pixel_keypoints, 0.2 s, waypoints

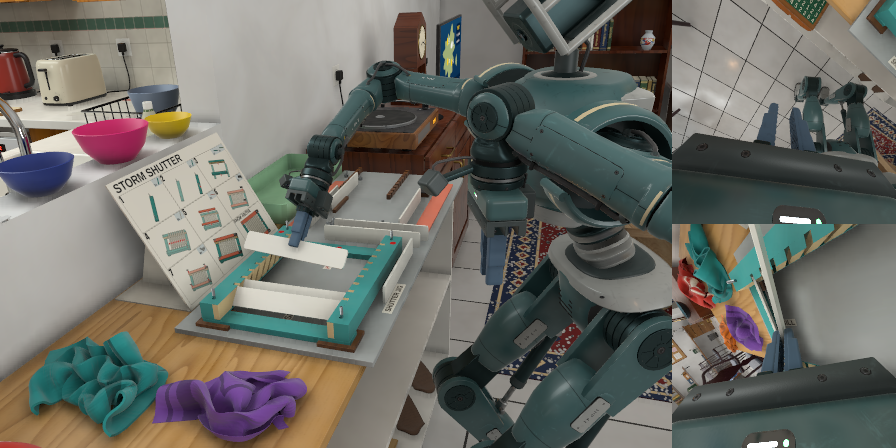R -82 37 1193, -28 93 -22, 40 32 86, 4. L 203 61 762, 5 92 39, 0 -39 92, 18. Base. Camera 616, -5 -92 -39

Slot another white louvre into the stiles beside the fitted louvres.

R480462508465539501468543497 L658438500 B500500500
